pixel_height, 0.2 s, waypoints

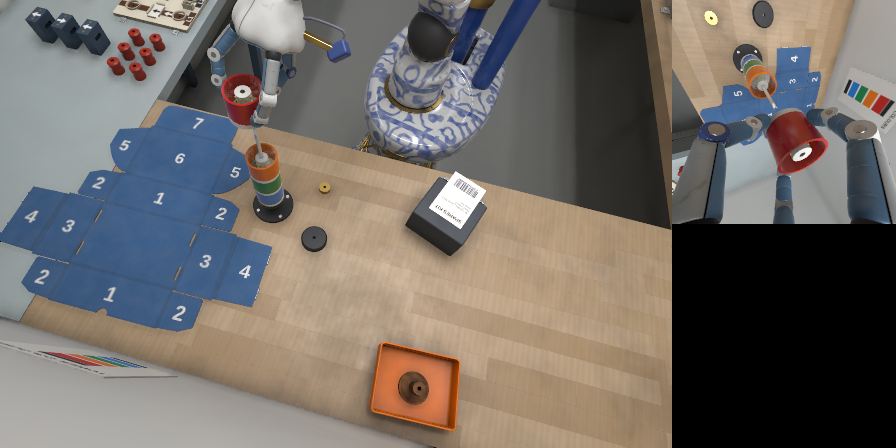R -98 397 359, -32 90 -31, -64 -44 -63, 51, tips 0 -26 146, 32 19 146, -32 18 146. Base. Camera 718, 5 92 39, 100 -5 0

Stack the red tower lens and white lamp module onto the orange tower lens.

R258115289500500500486t500509497i485494496m514494496 B500500500
